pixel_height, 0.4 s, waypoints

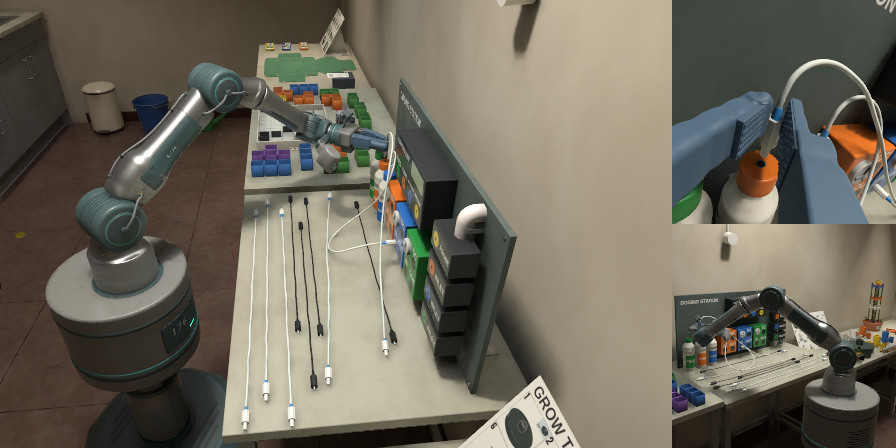R 149 614 1327, 92 4 -39, -39 0 -92, 12. Base. Camera 849, 0 56 83, 100 -1 0

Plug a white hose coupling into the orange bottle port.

R385145234500500500488 B500500500
